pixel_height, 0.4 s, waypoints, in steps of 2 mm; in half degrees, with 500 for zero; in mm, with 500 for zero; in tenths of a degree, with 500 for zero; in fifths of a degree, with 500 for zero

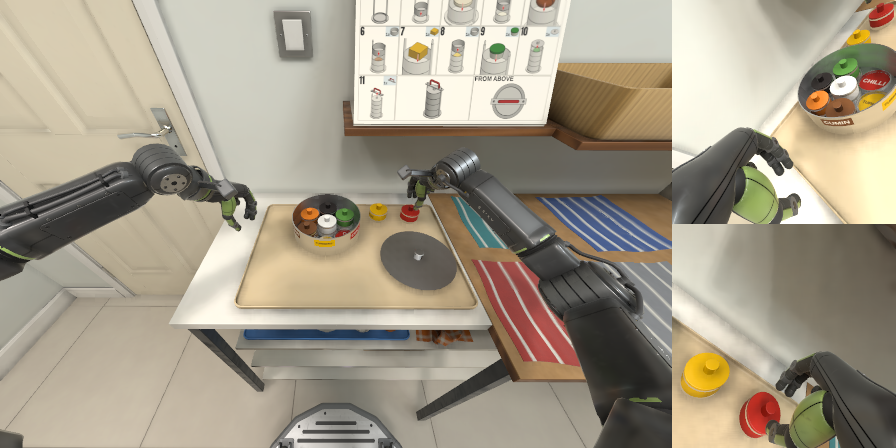R 240 416 548, 1 99 12, 1 -12 99, 36, tips 15 21 124, 24 73 125, 6 73 125, -10 41 66, -21 39 60. L -235 384 422, -1 100 -1, -34 -1 -94, 29, tips 15 -25 124, 24 -69 125, 7 -69 125, -10 -41 65, -21 -39 59. Base. Head 0 43. Camera 1281, 0 68 73, 100 0 0

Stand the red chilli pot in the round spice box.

R411204422500500500499t499500500i500499500m500500500r500500500l500500500 L242219449500500500501t500500500i500501500m500500500r500500500l500500500 B500500500
